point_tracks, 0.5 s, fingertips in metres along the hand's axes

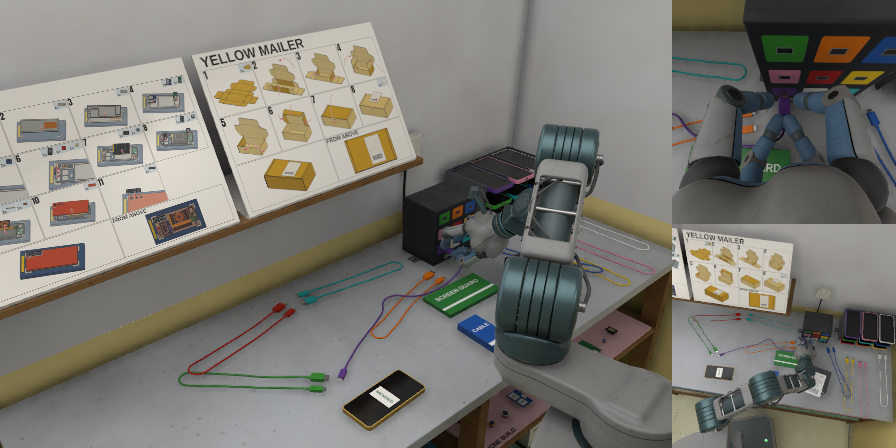R 288 60 1568, -46 34 82, 86 40 32, 21, tips 0 -30 158, 30 0 157, 0 9 153, -10 0 155. Base. Camera 854, -1 -88 -47
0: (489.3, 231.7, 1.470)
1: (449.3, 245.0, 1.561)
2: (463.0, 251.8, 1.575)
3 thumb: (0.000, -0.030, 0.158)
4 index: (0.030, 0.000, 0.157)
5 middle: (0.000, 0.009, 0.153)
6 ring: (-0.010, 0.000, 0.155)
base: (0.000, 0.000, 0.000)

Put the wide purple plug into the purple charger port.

0: (486.9, 229.2, 1.475)
1: (450.8, 246.3, 1.568)
2: (459.8, 250.5, 1.576)
5 middle: (0.000, 0.000, 0.147)
6 ring: (-0.001, 0.000, 0.150)
base: (0.000, 0.000, -0.001)
